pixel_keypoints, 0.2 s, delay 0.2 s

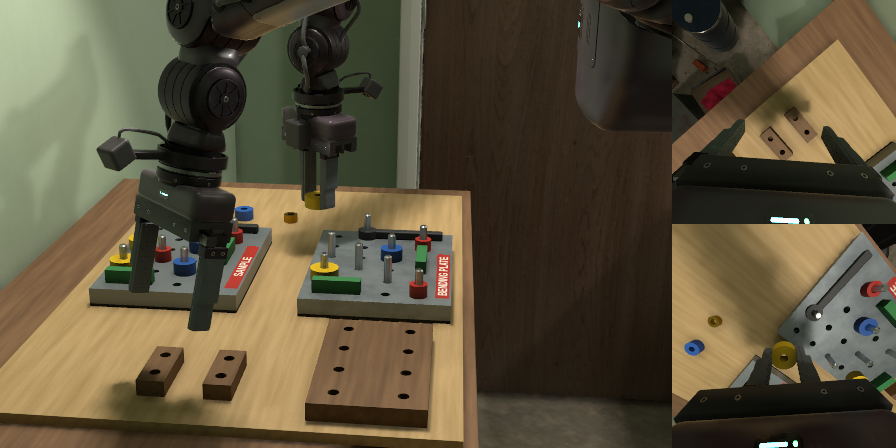R -25 -39 1425, -1 94 33, 62 27 -74, 33. L -167 75 1017, -18 97 18, -62 -25 74, 110. Base. Camera 523, 0 -94 -33

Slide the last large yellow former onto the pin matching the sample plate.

R495347442484472442504485446 L352435499 B500500500
